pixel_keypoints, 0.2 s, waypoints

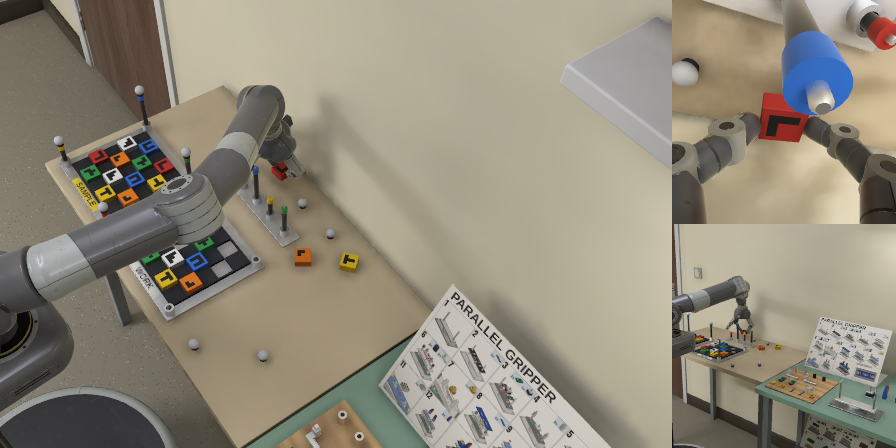R -135 -144 1879, 9 39 92, -77 -56 32, 36, tips 0 -32 176, 30 116 164, 0 27 178, -30 116 164. Base. Camera 1476, 5 -61 -79

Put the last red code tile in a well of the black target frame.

R434351476449399477439383476t500502500i500500500m500497499r500500500 B500500500
